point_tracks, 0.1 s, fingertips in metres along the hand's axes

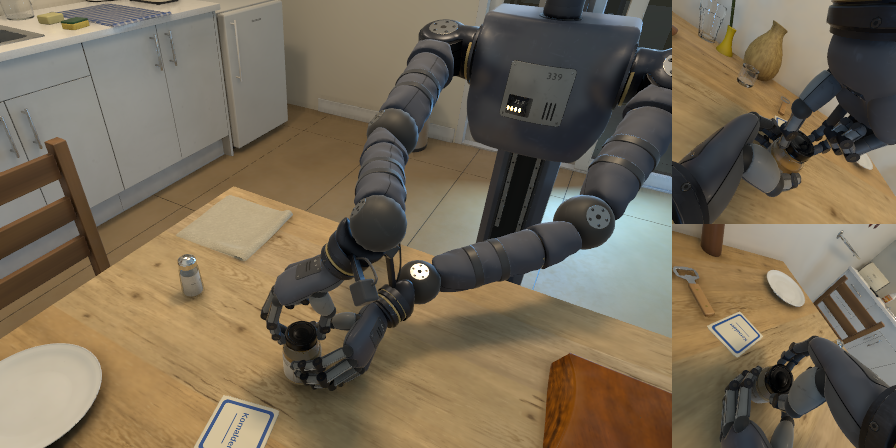R -53 164 693, -1 81 58, -100 -3 2, 42, tips 14 17 124, 24 74 125, 6 75 125, -10 43 56, -22 41 51. L -52 197 714, -94 26 20, 1 -57 82, 51, tips 16 -12 124, 22 -77 125, 5 -79 125, -12 -78 121, -28 -74 109. Camera 625, 1 -82 -58
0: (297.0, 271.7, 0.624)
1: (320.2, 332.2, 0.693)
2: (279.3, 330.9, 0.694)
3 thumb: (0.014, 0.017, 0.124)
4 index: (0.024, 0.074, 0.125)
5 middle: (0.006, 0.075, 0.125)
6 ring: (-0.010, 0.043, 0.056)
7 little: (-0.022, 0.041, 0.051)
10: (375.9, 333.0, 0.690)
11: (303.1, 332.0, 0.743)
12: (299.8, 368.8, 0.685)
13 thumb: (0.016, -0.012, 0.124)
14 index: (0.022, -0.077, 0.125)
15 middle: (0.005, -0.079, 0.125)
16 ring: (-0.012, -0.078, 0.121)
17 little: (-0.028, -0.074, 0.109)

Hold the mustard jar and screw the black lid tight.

0: (296.3, 272.0, 0.624)
1: (318.7, 332.4, 0.693)
2: (279.9, 331.2, 0.694)
3 thumb: (0.013, 0.017, 0.124)
4 index: (0.025, 0.076, 0.125)
5 middle: (0.006, 0.076, 0.126)
6 ring: (-0.010, 0.043, 0.055)
10: (376.2, 334.4, 0.692)
11: (303.3, 337.0, 0.739)
12: (300.9, 366.5, 0.692)
13 thumb: (0.016, -0.059, 0.108)
14 index: (0.020, -0.048, 0.117)
15 middle: (0.005, -0.066, 0.122)
16 ring: (-0.011, -0.072, 0.121)
